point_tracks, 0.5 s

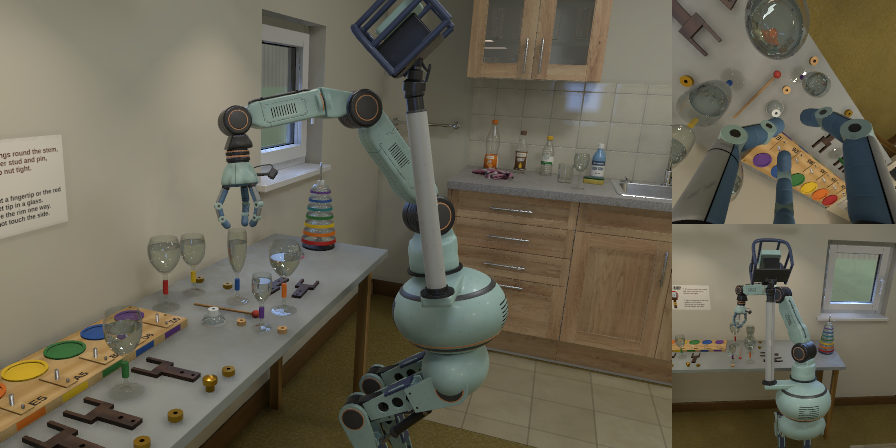R -234 -7 1437, 7 99 10, -7 11 -99, 37, tips 0 -8 146, 25 14 147, -37 22 147. Base. Camera 611, 4 -97 -24
0: (238.4, 173.0, 1.425)
1: (245.3, 219.2, 1.465)
2: (240.1, 221.5, 1.409)
3: (0.000, -0.008, 0.146)
4: (0.025, 0.014, 0.147)
5: (-0.037, 0.022, 0.147)
base: (0.000, 0.000, 0.000)

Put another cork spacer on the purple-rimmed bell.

0: (227.7, 212.9, 1.417)
1: (234.9, 257.9, 1.460)
2: (237.7, 261.1, 1.405)
